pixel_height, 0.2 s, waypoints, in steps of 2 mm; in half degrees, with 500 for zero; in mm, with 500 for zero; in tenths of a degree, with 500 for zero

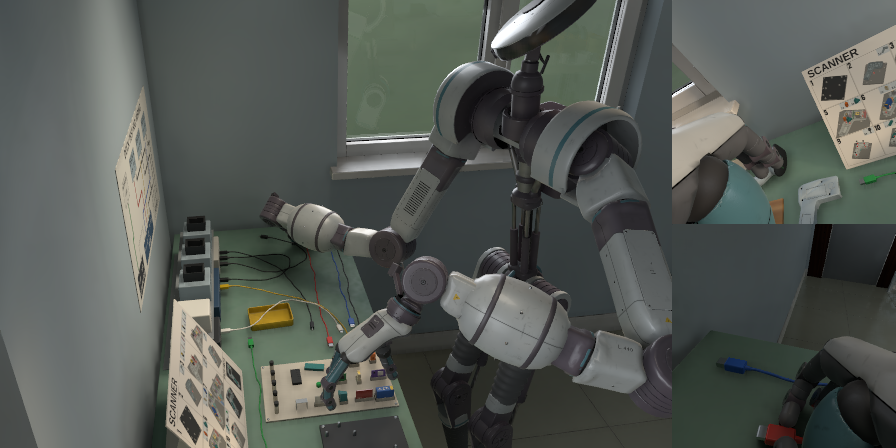R -103 1182 1977, -8 91 41, 99 5 10, 2, tips 25 41 133, 30 72 136, 9 54 88. L 54 859 911, 0 100 0, 89 0 46, 119, tips 21 14 152, 30 -130 154, 6 -130 154. Base. Camera 1911, 0 49 87, 100 -1 0

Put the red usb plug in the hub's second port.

R305239373500500500499t501511495i500488493m500500496 L360383526t500500500 B500500500
